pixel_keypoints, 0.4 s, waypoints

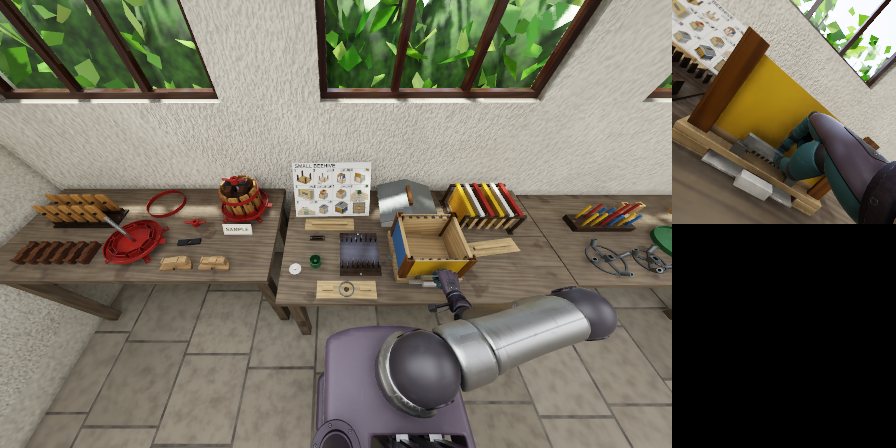R 433 228 982, 1 7 100, -2 -100 7, 0, tips 17 38 124, 17 52 126, 6 46 62, -10 43 56, -22 42 51. Base. Head 0 52. Camera 1760, 0 -61 -79

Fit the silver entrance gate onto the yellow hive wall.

R610583501597581500597570501t500503499i501496498m500500500r500500500l501500500 B500500500
